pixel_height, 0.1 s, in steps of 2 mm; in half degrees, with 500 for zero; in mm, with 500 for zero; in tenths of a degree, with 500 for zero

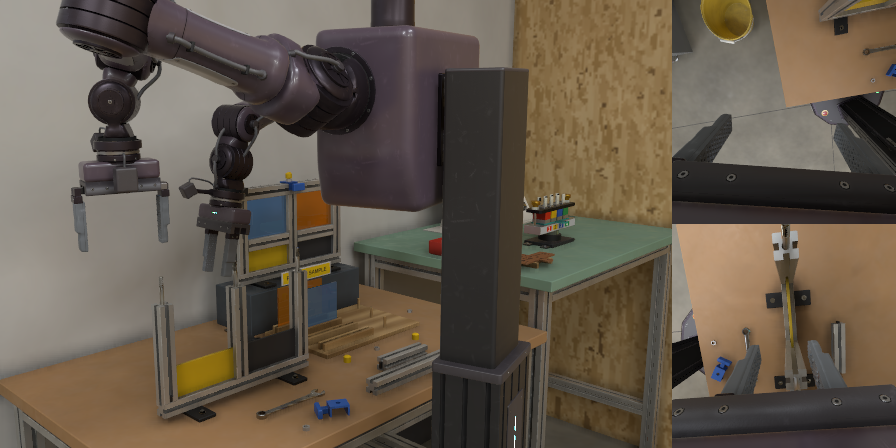R -233 346 1370, -14 98 -15, -71 0 70, 50. L -327 228 1089, 1 100 0, 87 0 50, 110. Base. Camera 1344, 0 19 98, 100 1 0

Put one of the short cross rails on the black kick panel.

R234249515500510499500 L123238558500500500500 B500500500
